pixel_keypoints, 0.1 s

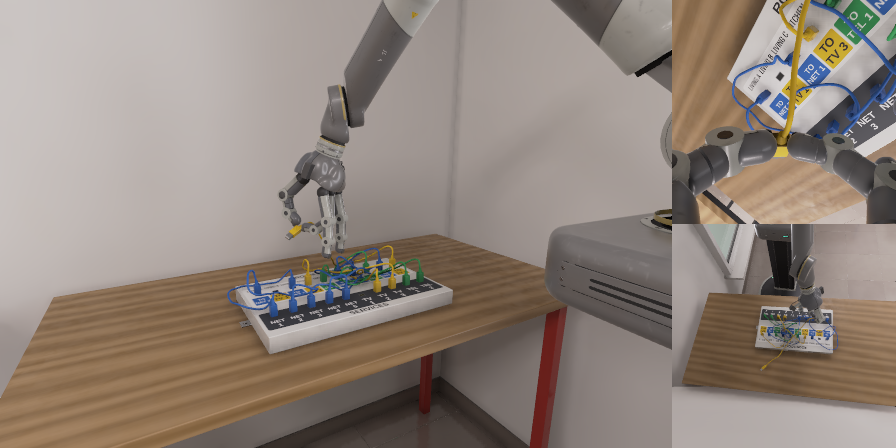R -80 7 845, -36 88 30, 81 46 -37, 7, tips 0 -18 159, 30 95 176, 0 13 161, -30 95 176. Base. Camera 404, -1 -97 -23

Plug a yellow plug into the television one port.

R494434465474502485483508492t500513491i500500500m500480487r500500500 B500500500
